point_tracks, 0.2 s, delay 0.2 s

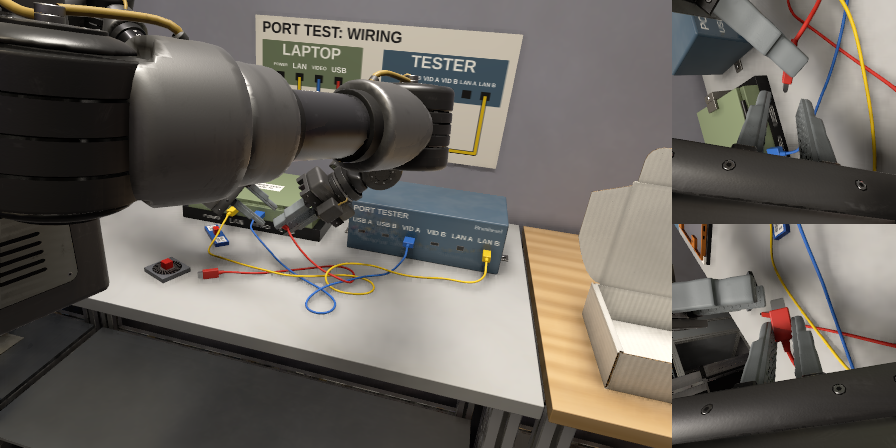R -95 2 900, -81 52 27, 54 50 68, 16. L -135 -23 913, 59 54 60, -63 78 -8, 26. Base. Camera 476, 6 -91 -42
0: (336.3, 189.4, 0.867)
1: (277.5, 219.2, 0.888)
2: (289.4, 228.8, 0.912)
10: (215.8, 172.2, 0.840)
11: (255.2, 220.0, 0.911)
12: (270.8, 201.1, 0.914)
base: (0.000, 0.000, 0.000)

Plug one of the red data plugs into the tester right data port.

0: (346.5, 186.8, 0.850)
1: (295.3, 224.6, 0.889)
2: (303.1, 229.6, 0.900)
10: (203.1, 164.3, 0.828)
11: (238.2, 216.1, 0.901)
12: (257.3, 200.5, 0.898)
